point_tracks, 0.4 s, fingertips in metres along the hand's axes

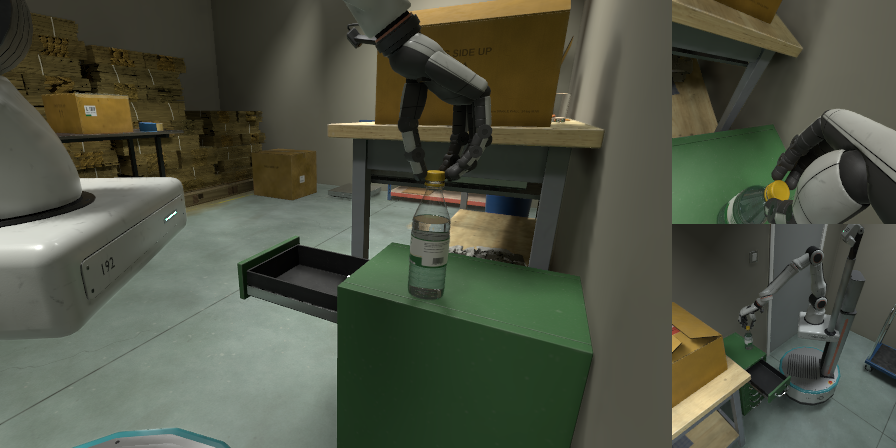R 163 -92 588, 0 96 30, 99 -5 15, 23, tips 21 41 177, 30 86 178, 5 86 178, -18 81 172, -40 83 155. Camera 931, 0 -96 -29
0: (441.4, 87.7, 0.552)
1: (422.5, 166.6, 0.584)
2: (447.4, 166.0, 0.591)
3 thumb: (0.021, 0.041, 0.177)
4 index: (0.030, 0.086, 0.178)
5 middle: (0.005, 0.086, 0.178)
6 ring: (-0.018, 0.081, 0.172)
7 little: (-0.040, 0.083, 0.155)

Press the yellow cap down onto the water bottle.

0: (440.8, 90.9, 0.553)
1: (426.3, 169.4, 0.586)
2: (442.4, 169.0, 0.590)
3 thumb: (0.023, 0.057, 0.173)
4 index: (0.029, 0.078, 0.176)
5 middle: (0.006, 0.081, 0.176)
